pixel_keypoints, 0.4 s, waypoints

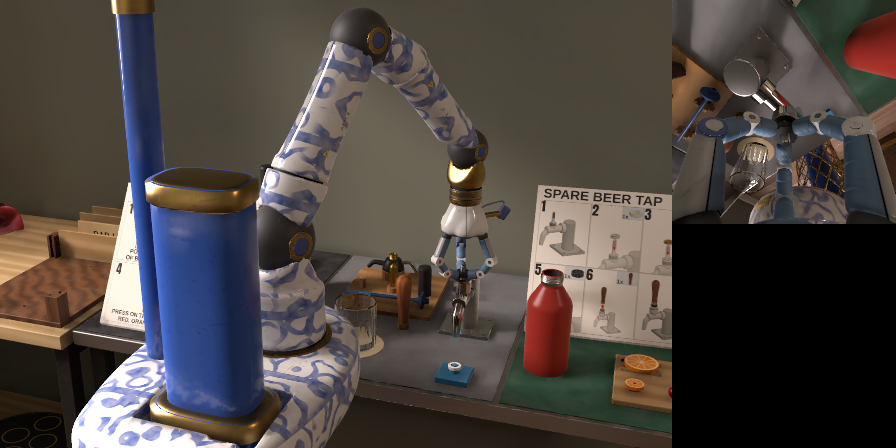R 241 100 1627, 1 94 33, -7 33 -94, 20, tips 0 -17 132, 17 9 132, -15 9 132. Base. Camera 786, -1 -94 -34

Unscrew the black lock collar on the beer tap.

R627488499620573494629579505t500506496i490492493m512497493 B500500500
